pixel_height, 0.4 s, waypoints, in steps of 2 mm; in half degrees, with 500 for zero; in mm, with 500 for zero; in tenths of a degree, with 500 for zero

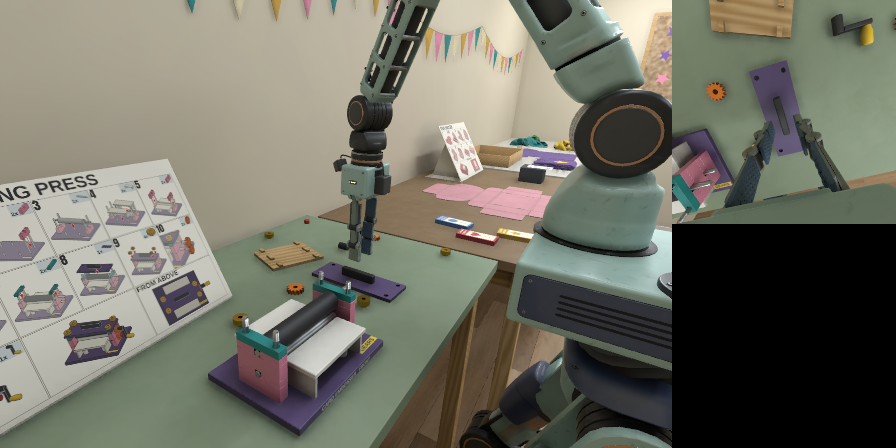R 63 321 776, -1 100 0, 58 1 82, 36. Base. Camera 1203, 1 33 95, 100 -3 0

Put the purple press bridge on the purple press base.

R358266418500499500500 B500500500
